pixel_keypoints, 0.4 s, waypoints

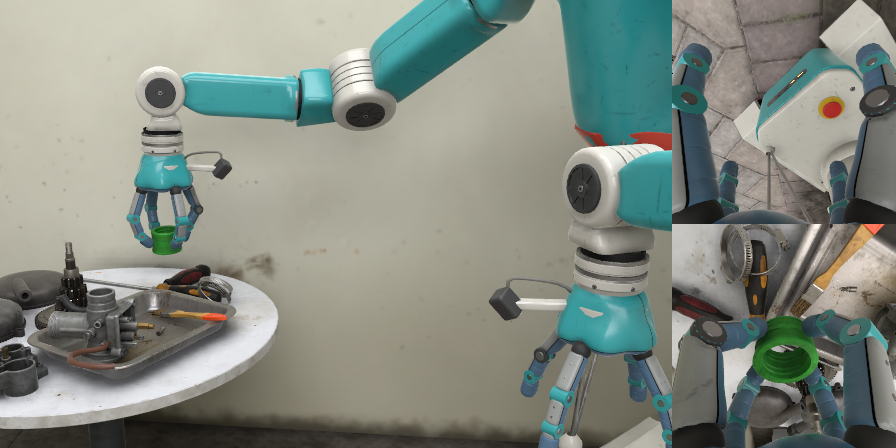R -252 19 1044, -2 97 25, -78 14 -61, 41, tips 0 -27 123, 28 0 122, 0 28 123, -27 0 122. L 237 175 638, 1 97 25, -63 -19 76, 126, tips 0 73 123, 73 0 123, 0 -73 123, -73 0 123. Camera 396, 0 -97 -25

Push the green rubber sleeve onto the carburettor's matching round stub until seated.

R284398336285532340251533342t500504498i494500498m500493497r505500498 L769599500
